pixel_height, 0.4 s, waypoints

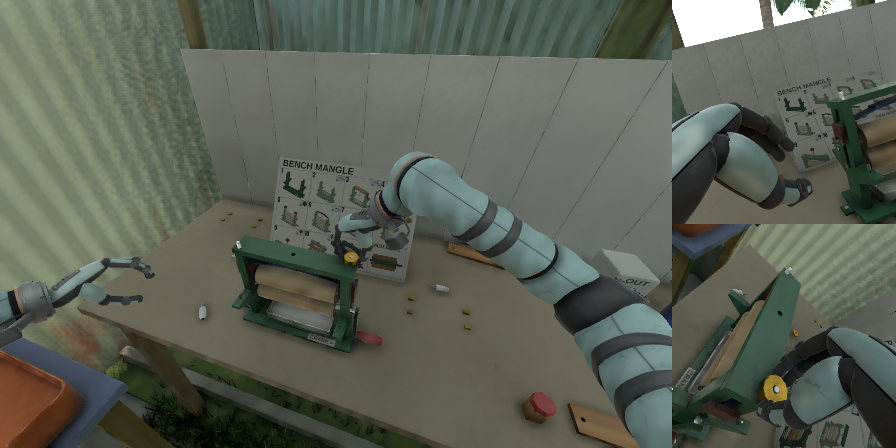R 32 338 366, 0 100 0, -86 0 52, 26, tips 13 20 104, 18 58 105, 4 59 105. L -360 377 322, 68 68 28, -16 51 -85, 31, tips 13 -18 104, 18 -61 105, 3 -61 105. Base. Camera 577, 1 58 81, 100 -1 0

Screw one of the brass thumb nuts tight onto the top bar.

R350254239499500501499t500502500i500497500m500498500 L141285200500500501499t500500500i500501500m500500500 B500500500
